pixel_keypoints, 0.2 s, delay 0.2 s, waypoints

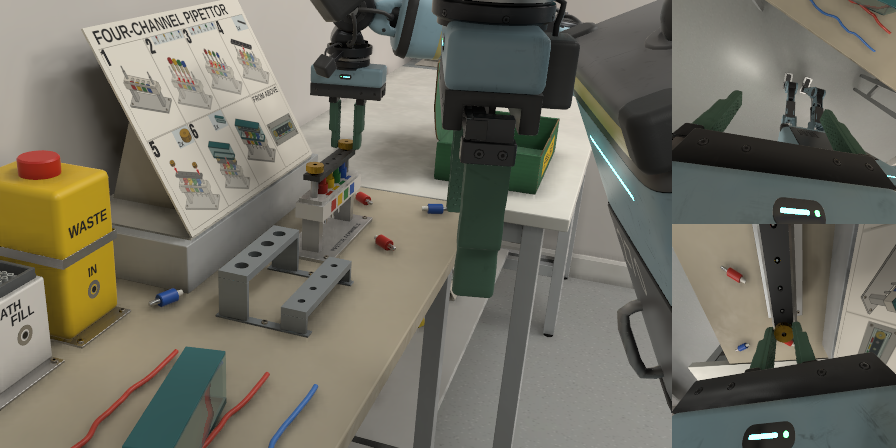R 17 -134 1277, -3 92 38, -97 -11 20, 24. L 78 3 467, -4 92 38, 10 -37 92, 110. Base. Camera 502, 4 -92 -38

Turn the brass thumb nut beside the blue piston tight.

R512261499512376496507371503 L654193500 B500500500
